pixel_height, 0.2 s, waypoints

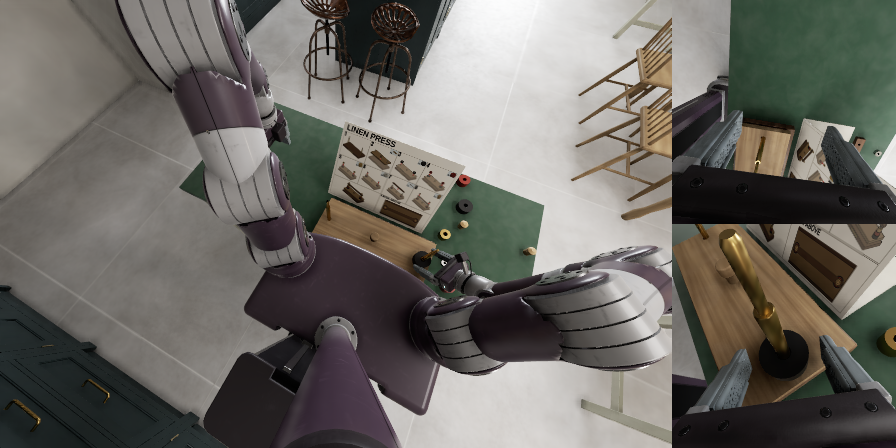R 311 764 161, -47 67 58, 78 1 62, 80. L -177 546 442, 0 100 0, 44 0 90, 92. Base. Camera 856, 0 93 36, 100 0 0

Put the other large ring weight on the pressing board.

R438260117500503500500 L276151310 B500500500
